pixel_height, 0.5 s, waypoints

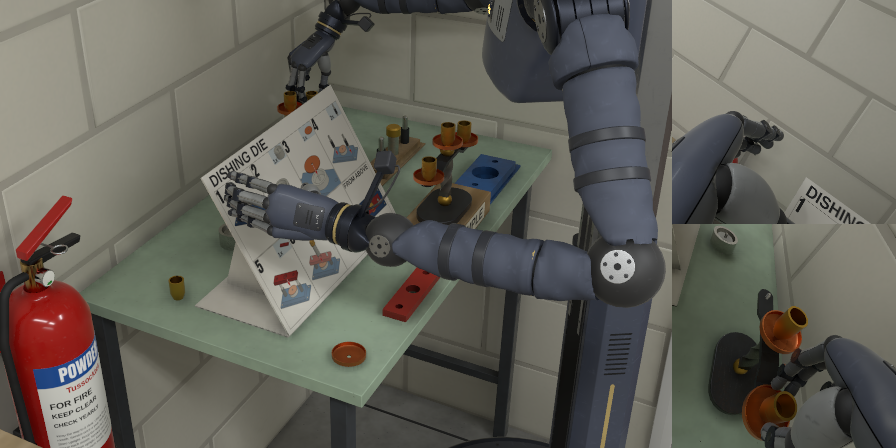R -66 847 1958, 1 100 1, -82 1 -58, 32, tips 15 23 125, 24 70 126, 7 70 125, -10 40 66, -22 39 60. L -108 686 1261, -42 18 89, 88 32 35, 96, tips 15 12 123, 21 -106 124, 4 -106 125, -13 -107 122, -28 -104 102. Base. Camera 989, -1 51 86, 100 2 0

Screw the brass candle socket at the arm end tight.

R310095142499443501476t500503499i499491500m500490500r500500500l500500500 L270184303 B500500500
